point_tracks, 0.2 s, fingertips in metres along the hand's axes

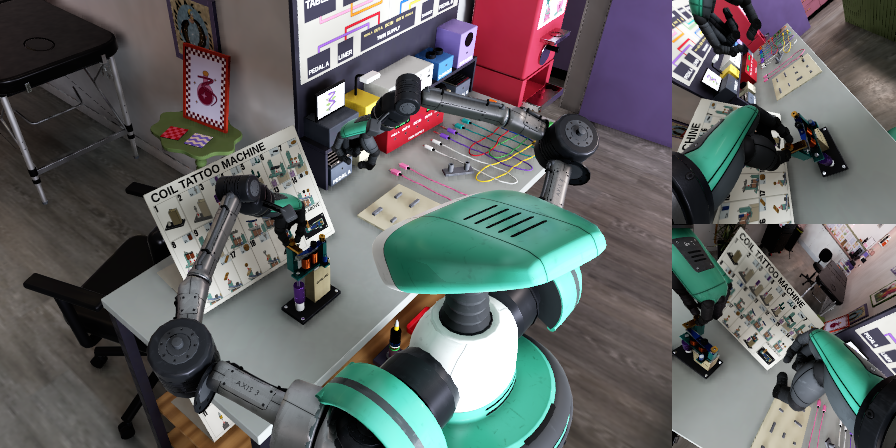R 41 -124 1309, 1 77 64, -85 -33 41, 7, tips 17 31 106, 18 63 108, 7 44 74, -10 40 66, -22 39 60. L -94 31 1273, 5 75 65, -59 55 -59, 0, tips 9 -36 124, 23 -56 125, 6 -44 72, -9 -40 65, -22 -39 58. Base. Camera 1950, 0 -76 -65
0: (354.9, 117.1, 1.232)
1: (359.6, 167.6, 1.304)
2: (348.7, 163.9, 1.315)
3 thumb: (0.017, 0.031, 0.106)
4 index: (0.018, 0.063, 0.108)
5 middle: (0.007, 0.044, 0.074)
6 ring: (-0.010, 0.040, 0.066)
7 little: (-0.022, 0.039, 0.060)
10: (284.4, 193.0, 1.194)
11: (287.4, 240.5, 1.267)
12: (293.4, 235.1, 1.279)
13 thumb: (0.009, -0.036, 0.124)
14 index: (0.023, -0.056, 0.125)
15 middle: (0.006, -0.044, 0.072)
16 ring: (-0.009, -0.040, 0.065)
17 little: (-0.022, -0.039, 0.058)
base: (0.000, 0.000, 0.000)

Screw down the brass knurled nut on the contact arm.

3 thumb: (0.017, 0.031, 0.107)
6 ring: (-0.010, 0.041, 0.065)
10: (284.4, 193.0, 1.195)
11: (287.4, 240.5, 1.267)
12: (293.4, 235.1, 1.279)
13 thumb: (0.008, -0.043, 0.123)
14 index: (0.024, -0.050, 0.124)
16 ring: (-0.009, -0.040, 0.064)
17 little: (-0.021, -0.039, 0.058)
